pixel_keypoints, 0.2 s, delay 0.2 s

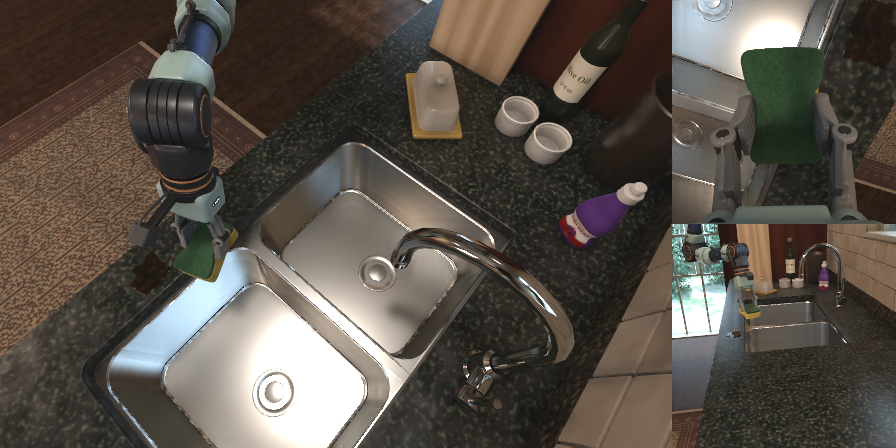R -209 31 581, -12 66 74, -94 -31 13, 46. Base. Camera 836, 2 -43 -90

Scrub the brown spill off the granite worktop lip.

R333440539356533528329504535 B500500500
